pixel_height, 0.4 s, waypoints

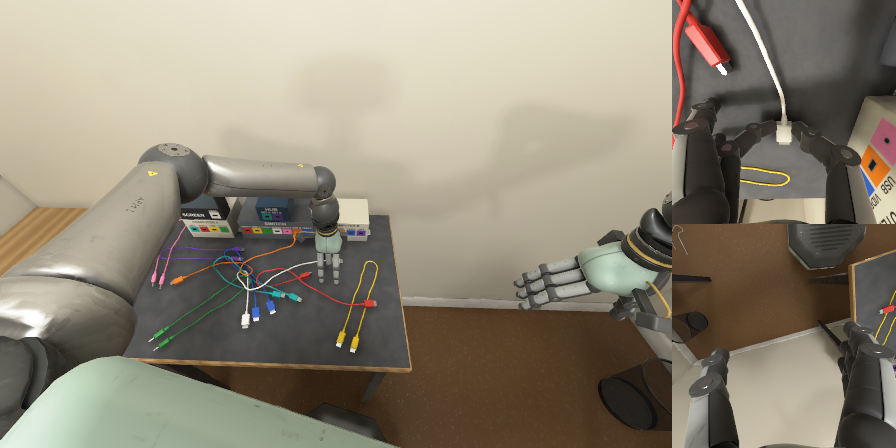R 413 426 194, 0 100 0, -97 0 26, 126, tips 0 -75 145, 23 74 147, 0 74 147, -23 74 147. L -13 682 457, 8 100 0, 13 -1 99, 14, tips 0 17 144, 23 -78 145, 0 -15 146, -23 -78 145. Base. Camera 701, 0 75 67, 100 0 0

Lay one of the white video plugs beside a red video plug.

R569301275500500500500i500500500m500500500r500500500 L338260030500513500486t500485493i500499499m500524489r500500500 B500500500
